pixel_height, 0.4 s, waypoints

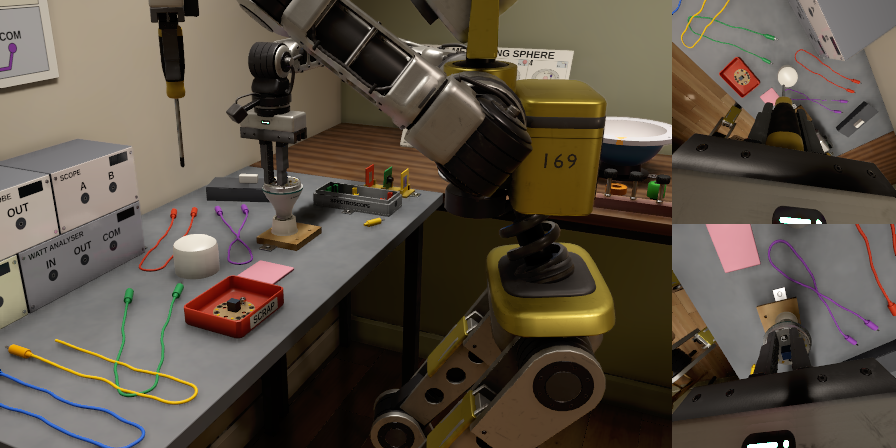R -115 369 1188, 0 100 0, -89 0 45, 17. L -249 153 1047, -1 100 0, -22 -1 98, 31. Base. Camera 496, 0 36 93, 100 1 0

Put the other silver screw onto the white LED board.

R274168142500500500507 L172068344500500500469 B500500500
